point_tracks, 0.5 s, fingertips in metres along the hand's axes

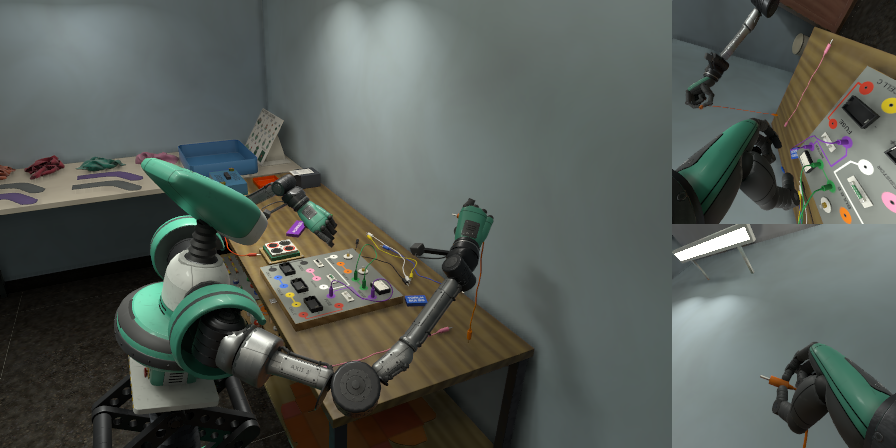R 329 -17 1205, 27 -10 96, 25 -95 -17, 1, tips 18 34 106, 19 55 108, 7 45 62, -10 43 55, -22 42 51. L -26 57 1487, 48 65 59, -48 -36 80, 24, tips 16 -20 106, 17 -75 108, 6 -44 75, -10 -40 66, -21 -39 60. Base. Camera 1667, 0 -91 -41
0: (465.9, 220.8, 1.091)
1: (465.1, 220.2, 1.207)
2: (467.5, 212.3, 1.204)
3 thumb: (0.018, 0.034, 0.106)
4 index: (0.019, 0.055, 0.108)
5 middle: (0.007, 0.045, 0.062)
6 ring: (-0.010, 0.043, 0.055)
7 little: (-0.022, 0.042, 0.051)
10: (306.9, 215.8, 1.417)
11: (323.4, 238.7, 1.505)
12: (330.1, 244.4, 1.469)
13 thumb: (0.016, -0.020, 0.106)
14 index: (0.017, -0.075, 0.108)
15 middle: (0.006, -0.044, 0.075)
16 ring: (-0.010, -0.040, 0.066)
17 little: (-0.021, -0.039, 0.060)
base: (0.000, 0.000, 0.000)

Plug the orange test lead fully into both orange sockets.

0: (468.8, 183.3, 1.056)
1: (467.8, 186.2, 1.172)
2: (470.2, 178.3, 1.169)
3 thumb: (0.019, 0.042, 0.103)
4 index: (0.020, 0.047, 0.103)
6 ring: (-0.011, 0.043, 0.055)
7 little: (-0.021, 0.041, 0.051)
10: (333.6, 230.0, 1.346)
11: (355.4, 247.5, 1.434)
12: (363.0, 253.7, 1.398)
13 thumb: (0.016, -0.019, 0.106)
